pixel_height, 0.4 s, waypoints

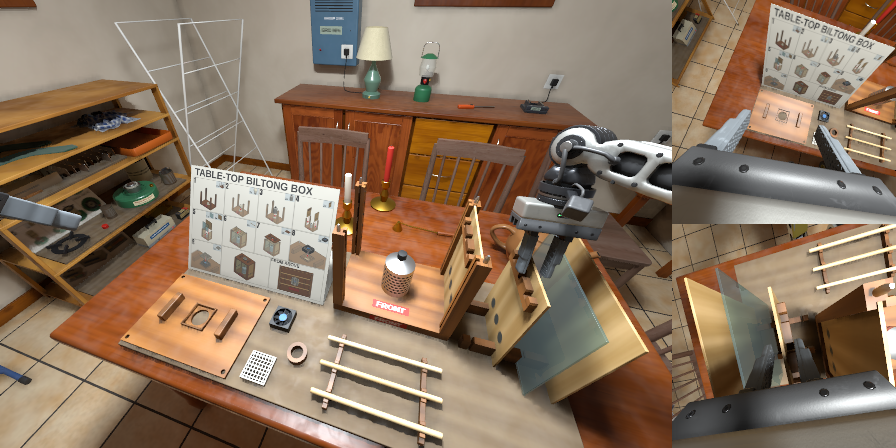R 357 360 299, -7 94 -34, -96 3 29, 29. L -383 203 254, 13 82 56, 98 0 -22, 90. Base. Camera 609, 0 65 76, 100 0 0

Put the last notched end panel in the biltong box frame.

R534266250500500500471 L034214405 B500500500
